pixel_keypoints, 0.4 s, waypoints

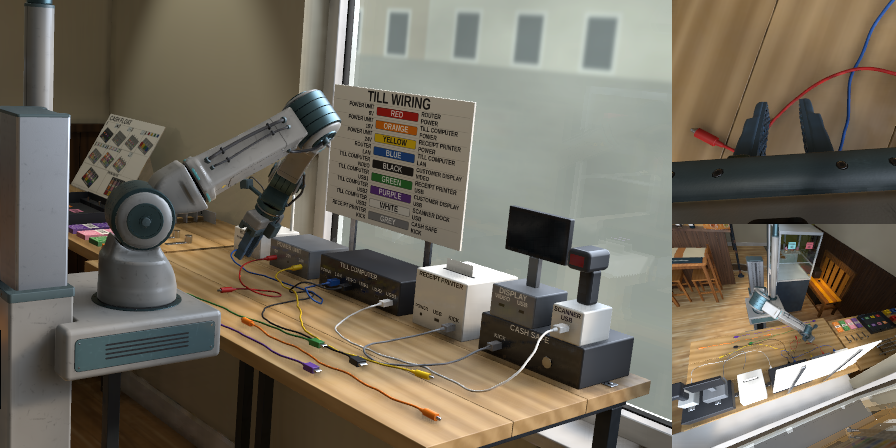R -222 69 2236, -48 79 38, 45 -15 88, 28. Base. Camera 1410, 7 -98 -19

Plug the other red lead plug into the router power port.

R429484496402549484404543486 B500500499
